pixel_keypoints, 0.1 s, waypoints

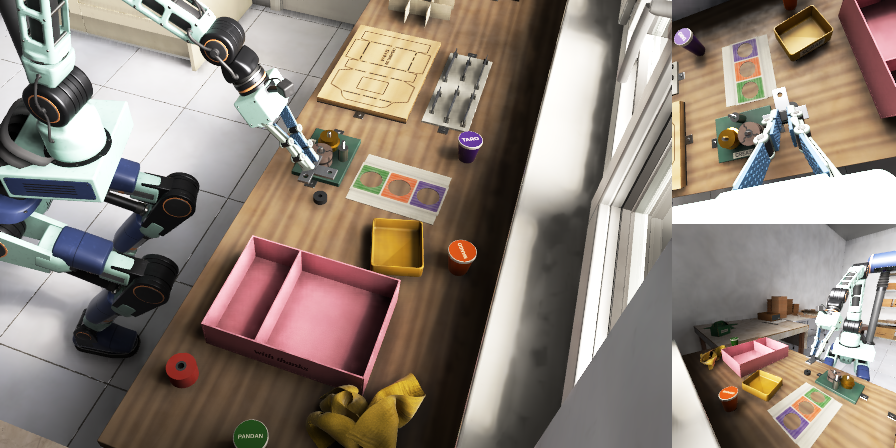R -59 -133 1302, 51 68 52, -34 72 -61, 13. Base. Camera 1732, 2 -65 -76

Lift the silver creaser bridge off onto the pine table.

R427363478465426478460439480 B500500500
